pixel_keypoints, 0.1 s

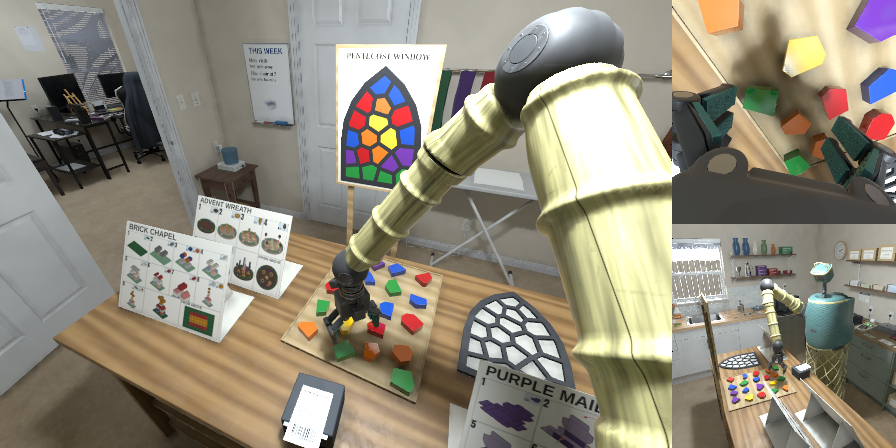R 49 293 774, 6 83 55, 93 -25 27, 112. Base. Head 0 33. Camera 1626, 0 -83 -55

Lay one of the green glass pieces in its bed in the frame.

R511619498490673495532650501 B500500500 E501500
